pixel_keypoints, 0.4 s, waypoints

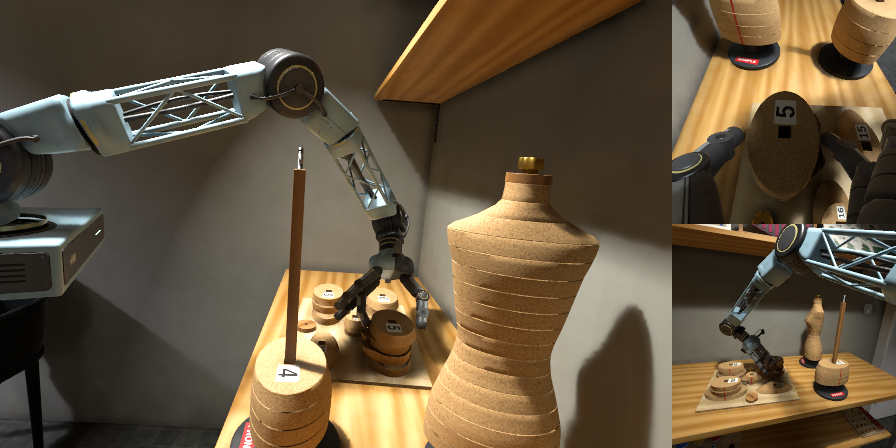R 129 217 833, -7 81 -58, -100 -6 3, 104, tips 0 -67 176, 30 122 159, 0 61 179, -30 122 159. Camera 449, 7 -98 -17

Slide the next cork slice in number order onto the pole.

R553572500578643501530638500t500509500i500502498m500498499r500503498
